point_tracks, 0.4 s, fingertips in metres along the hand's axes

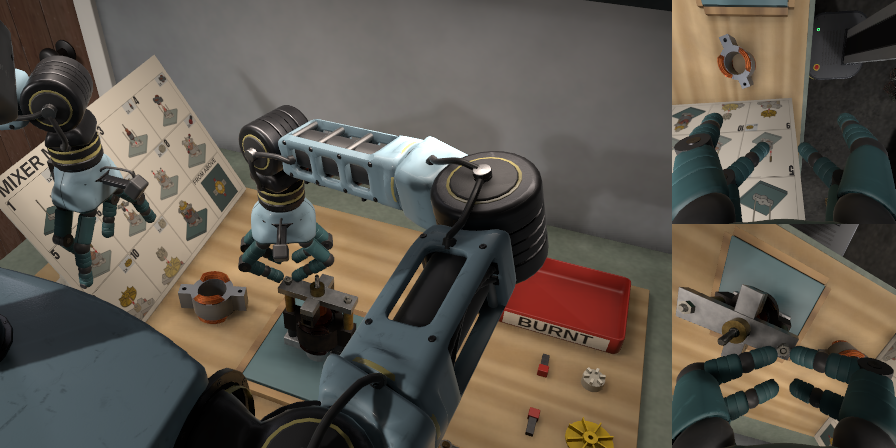R -66 71 911, 2 77 64, -100 4 -2, 10, tips 19 -13 109, 19 13 109, -19 13 109, -19 -13 109. L -306 25 870, 2 77 63, -39 59 -71, 112, tips 19 64 132, 19 -71 129, -19 -24 131, -19 24 131. Base. Camera 780, -1 -77 -64
0: (281.5, 206.3, 0.835)
1: (298.3, 273.5, 0.911)
2: (276.9, 274.4, 0.911)
3 thumb: (0.019, -0.013, 0.109)
4 index: (0.019, 0.013, 0.109)
5 middle: (-0.019, 0.013, 0.109)
6 ring: (-0.019, -0.013, 0.109)
10: (81.0, 167.5, 0.794)
11: (71.7, 273.8, 0.823)
12: (135.3, 213.5, 0.916)
13 thumb: (0.019, 0.064, 0.132)
14 index: (0.019, -0.071, 0.129)
15 middle: (-0.019, -0.024, 0.131)
16 ring: (-0.019, 0.024, 0.131)
base: (0.000, 0.000, 0.000)

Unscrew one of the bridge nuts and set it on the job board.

0: (281.7, 206.5, 0.835)
1: (294.9, 273.8, 0.911)
2: (280.6, 274.4, 0.911)
3 thumb: (0.019, -0.007, 0.109)
4 index: (0.019, 0.008, 0.109)
5 middle: (-0.019, 0.008, 0.109)
6 ring: (-0.019, -0.008, 0.110)
10: (81.2, 167.5, 0.794)
11: (71.7, 273.9, 0.823)
12: (135.4, 213.6, 0.916)
13 thumb: (0.019, 0.064, 0.131)
15 middle: (-0.019, -0.024, 0.132)
